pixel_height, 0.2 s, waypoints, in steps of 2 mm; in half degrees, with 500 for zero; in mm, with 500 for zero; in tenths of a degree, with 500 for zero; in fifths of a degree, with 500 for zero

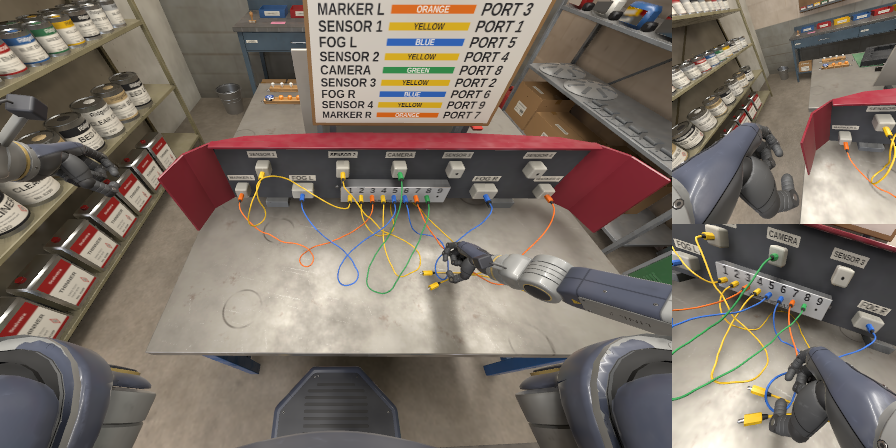R 303 591 305, -38 93 2, 5 0 100, 16, tips 17 25 106, 17 68 108, 6 43 74, -10 40 66, -22 39 59. L -446 332 365, 32 93 19, 50 0 -87, 15, tips 18 -26 106, 17 -69 107, 6 -44 74, -10 -41 66, -22 -40 59. Base. Head 0 52. Camera 1436, 0 79 61, 100 0 0

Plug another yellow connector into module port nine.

R435278416500491500499t500499500i500500500m500500500r500501499l500500500 L119182552500499500500t500500500i500499500m500500499r500500499l500500500 B500501500 E499500
